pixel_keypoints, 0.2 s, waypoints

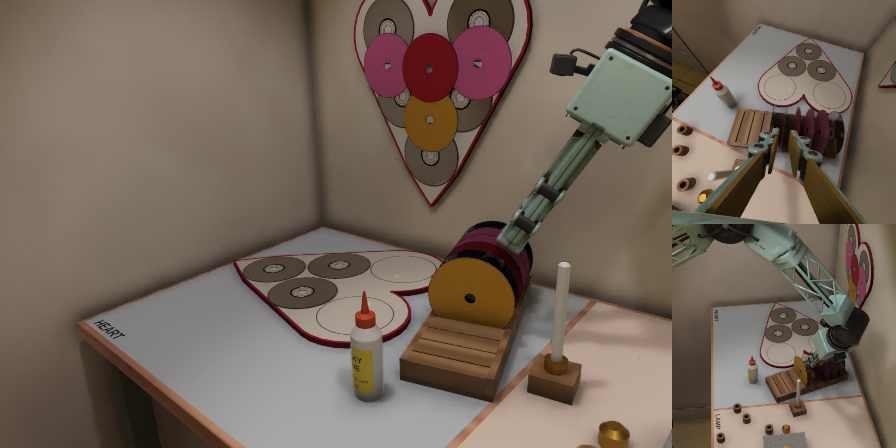R 245 8 698, -41 78 48, 46 -28 84, 20. Camera 411, -6 -94 -32

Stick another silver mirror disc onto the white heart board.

R719432527664542538667535514
